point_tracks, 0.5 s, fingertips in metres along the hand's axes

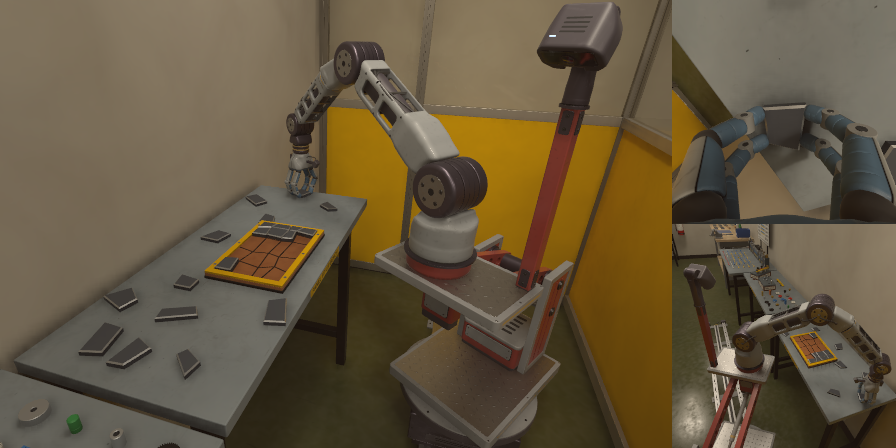R -129 -124 1478, -2 90 43, -67 31 -68, 41, tips 18 -28 146, 18 30 146, -18 26 145, -18 -26 145. Base. Camera 546, 2 -90 -43
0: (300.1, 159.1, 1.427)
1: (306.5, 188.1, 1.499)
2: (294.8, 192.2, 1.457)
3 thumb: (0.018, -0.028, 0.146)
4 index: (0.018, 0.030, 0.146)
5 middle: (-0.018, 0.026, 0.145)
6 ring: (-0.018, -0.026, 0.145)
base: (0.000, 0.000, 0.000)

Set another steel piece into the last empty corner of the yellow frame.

0: (296.8, 153.0, 1.334)
1: (303.1, 184.8, 1.400)
2: (292.2, 187.5, 1.374)
3 thumb: (0.018, -0.016, 0.143)
4 index: (0.018, 0.014, 0.142)
5 middle: (-0.018, 0.013, 0.142)
6 ring: (-0.018, -0.014, 0.142)
